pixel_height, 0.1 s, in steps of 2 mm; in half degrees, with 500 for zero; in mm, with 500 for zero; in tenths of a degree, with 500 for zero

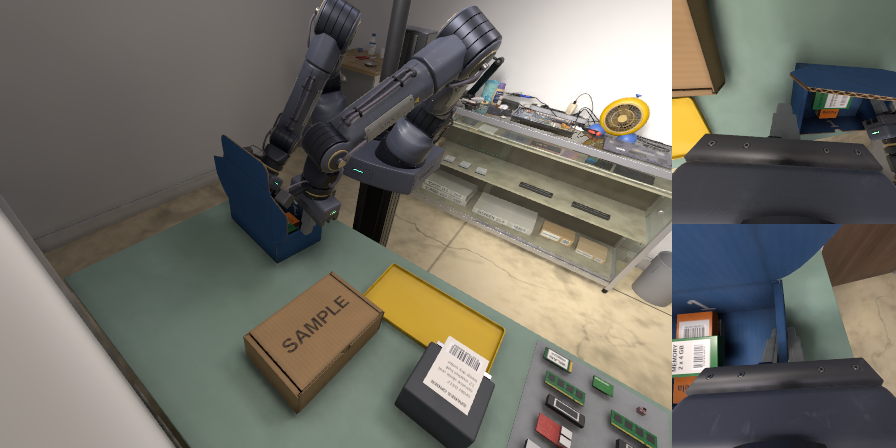R -207 560 740, -44 80 -40, -68 0 73, 9. L -23 460 541, -13 98 15, -67 -20 72, 0. Base. Camera 1405, 6 63 77, 100 -10 0

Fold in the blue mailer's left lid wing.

R247207419498500502497 L303239475508500507501 B500500500
